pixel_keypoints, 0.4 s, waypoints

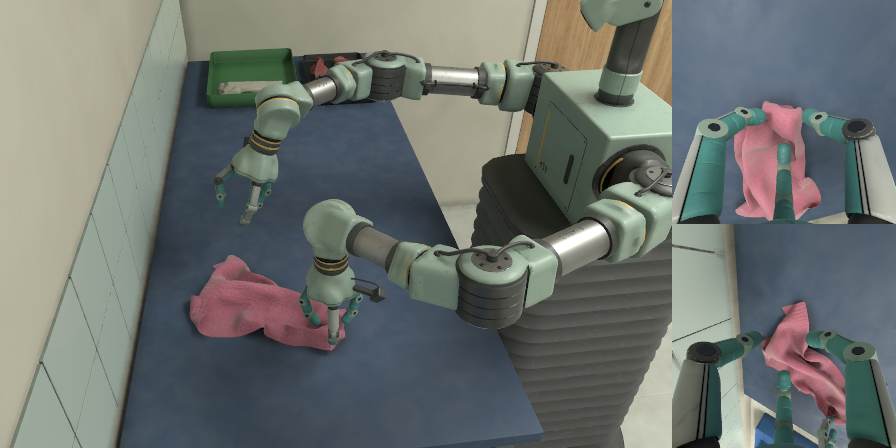R -202 -28 1236, -39 82 43, 91 42 2, 58, tips 0 -37 147, 32 18 147, -32 18 146. L -8 188 1108, 0 79 61, 8 61 -79, 47, tips 0 32 147, 28 -16 146, -27 -16 146. Base. Camera 874, 0 -80 -61

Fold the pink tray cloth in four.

R421405500385466500420491500t500500500i501501500m500500500 L494601521496691518492647521t500499500i500500500m500500500 B500500500
